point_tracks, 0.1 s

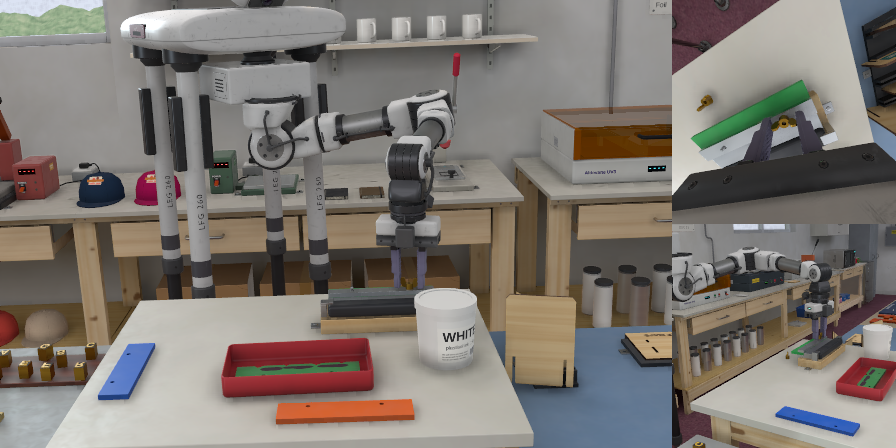R 135 105 1553, 4 96 27, 97 3 -25, 32. Camera 1422, -4 -96 -26
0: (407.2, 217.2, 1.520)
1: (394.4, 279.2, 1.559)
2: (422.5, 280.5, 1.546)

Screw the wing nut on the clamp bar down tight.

0: (407.3, 217.5, 1.521)
1: (399.6, 278.2, 1.566)
2: (417.3, 282.4, 1.540)
